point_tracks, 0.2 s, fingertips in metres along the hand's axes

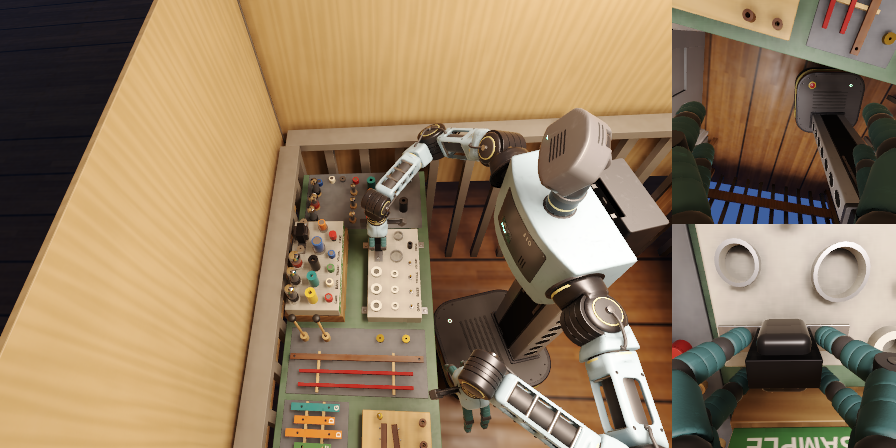R 142 52 1433, 12 51 85, -6 86 -51, 46, tips 19 -31 130, 19 30 131, -19 31 131, -19 -31 131. L 293 387 968, 12 51 85, -19 -83 53, 112, tips 19 66 131, 19 -66 131, -19 -66 131, -19 66 131. Base. Camera 2176, -12 -51 -85
0: (376.1, 219.9, 1.331)
1: (377.4, 230.1, 1.450)
2: (377.3, 247.2, 1.417)
3 thumb: (0.019, -0.031, 0.130)
4 index: (0.019, 0.030, 0.131)
5 middle: (-0.019, 0.031, 0.131)
6 ring: (-0.019, -0.031, 0.131)
10: (472.7, 383.7, 0.866)
11: (454.7, 364.7, 1.003)
12: (475.1, 425.3, 0.933)
13 thumb: (0.019, 0.066, 0.131)
14 index: (0.019, -0.066, 0.131)
15 middle: (-0.019, -0.066, 0.131)
16 ring: (-0.019, 0.066, 0.131)
base: (0.000, 0.000, 0.000)

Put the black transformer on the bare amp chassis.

0: (376.1, 219.8, 1.332)
1: (377.4, 227.8, 1.455)
2: (377.3, 249.5, 1.412)
3 thumb: (0.019, -0.039, 0.131)
4 index: (0.019, 0.039, 0.131)
5 middle: (-0.019, 0.040, 0.131)
6 ring: (-0.019, -0.040, 0.131)
10: (472.6, 383.5, 0.866)
11: (454.7, 364.6, 1.003)
12: (475.2, 425.2, 0.933)
